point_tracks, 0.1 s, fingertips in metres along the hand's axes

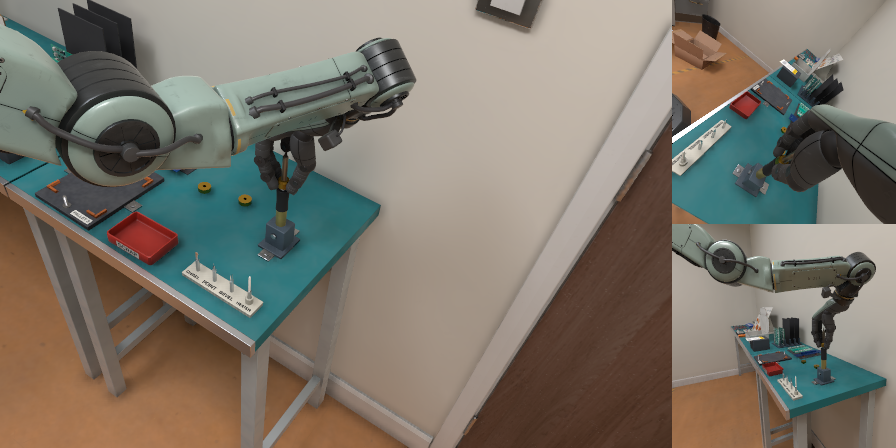R -84 -71 862, -12 71 69, -85 -43 30, 10, tips 20 41 148, 31 69 149, 7 70 150, -13 52 68. Camera 702, 13 -72 -69
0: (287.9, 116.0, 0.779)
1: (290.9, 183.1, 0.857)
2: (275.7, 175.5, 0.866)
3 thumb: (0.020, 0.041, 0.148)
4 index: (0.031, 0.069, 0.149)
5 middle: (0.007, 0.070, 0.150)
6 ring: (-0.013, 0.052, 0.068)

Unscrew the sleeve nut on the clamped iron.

0: (288.5, 115.1, 0.779)
1: (291.6, 182.4, 0.857)
2: (275.3, 174.5, 0.866)
3 thumb: (0.020, 0.040, 0.148)
4 index: (0.031, 0.071, 0.149)
5 middle: (0.007, 0.071, 0.150)
